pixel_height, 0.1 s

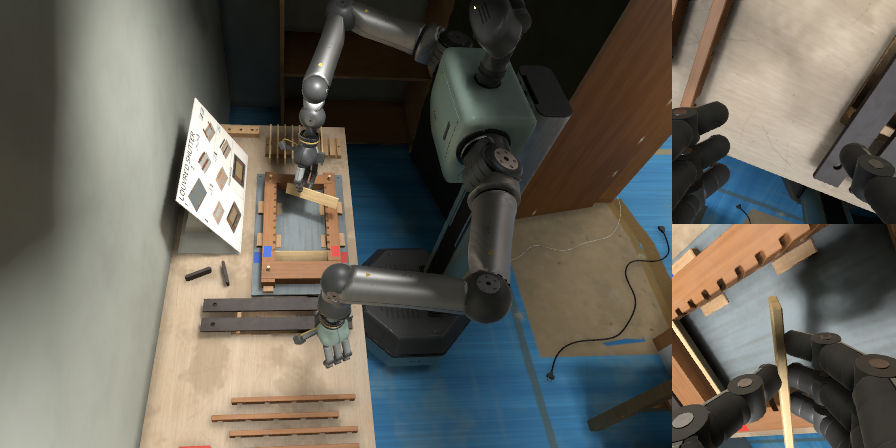R -8 1163 991, -9 93 -36, 34 37 86, 0, tips 0 -10 143, 23 8 146, 0 8 146, -23 8 146. L 80 1153 470, 0 100 1, -42 -1 91, 72, tips 0 46 145, 23 -44 147, 0 -44 146, -23 -44 147. Base. Camera 1289, 7 81 59, 100 -9 0

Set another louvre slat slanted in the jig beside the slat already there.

R295201114490478502500t500524486i500486493m500486494r500485493 L327342135500500500499t500500500i500499500m500500500r500499500 B500500500
